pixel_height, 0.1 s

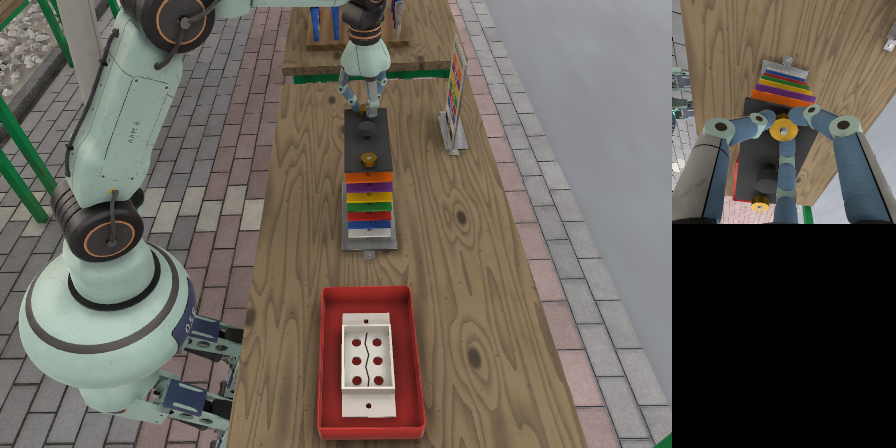R 32 585 870, 0 100 -1, 96 0 -29, 21, tips 0 -18 146, 17 4 145, -15 13 146. Base. Camera 823, -4 73 68, 100 5 0

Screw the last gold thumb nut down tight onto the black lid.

R365106239500504500485t501524487i468498482m520472481 B500500500
